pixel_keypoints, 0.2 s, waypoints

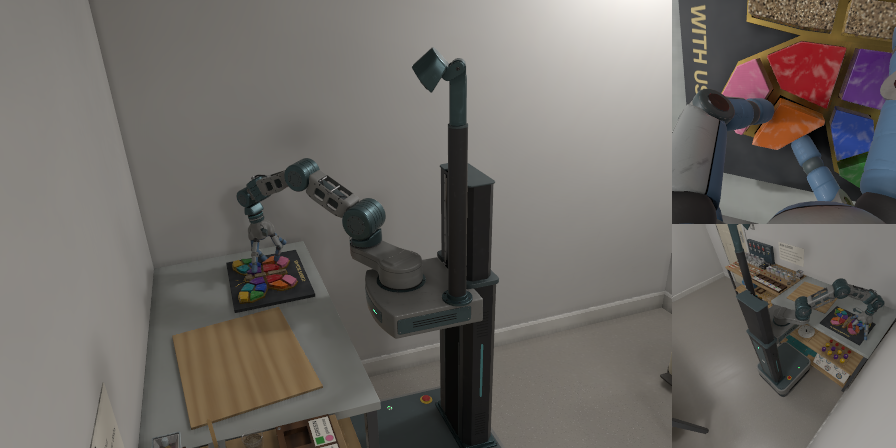R -256 132 2211, 27 91 32, -88 9 47, 31, tips 0 -26 158, 115 0 146, 0 24 157, -118 0 144. Base. Camera 1042, -8 -91 -41

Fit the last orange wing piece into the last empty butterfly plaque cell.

R424507500438548501429549499t500500501i500500500m500500501r500500499 B500500500
